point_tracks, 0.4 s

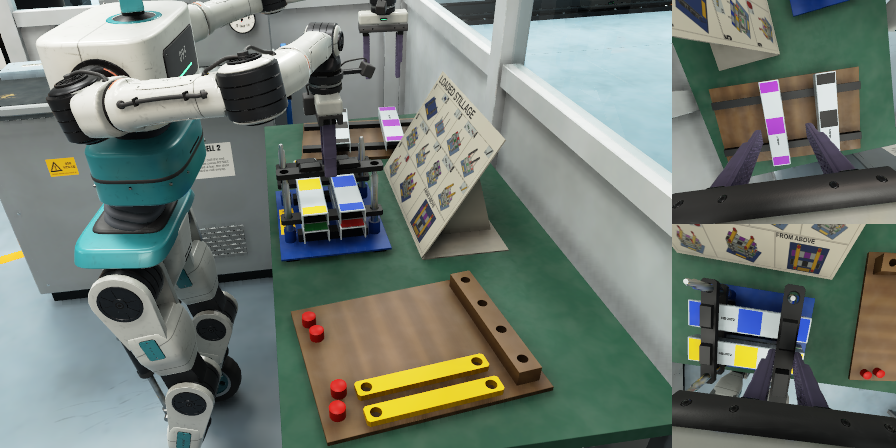R -14 -119 1158, 4 84 55, 14 54 -83, 29. L 131 -423 1561, 4 84 54, -100 5 0, 72. Base. Camera 1539, -4 -84 -55
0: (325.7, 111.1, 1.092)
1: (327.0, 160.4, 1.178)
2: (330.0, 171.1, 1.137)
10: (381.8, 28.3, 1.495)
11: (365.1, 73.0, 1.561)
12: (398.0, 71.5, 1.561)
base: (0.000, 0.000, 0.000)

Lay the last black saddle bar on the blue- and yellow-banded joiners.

0: (326.4, 122.0, 1.105)
1: (328.5, 173.2, 1.179)
2: (329.7, 177.6, 1.162)
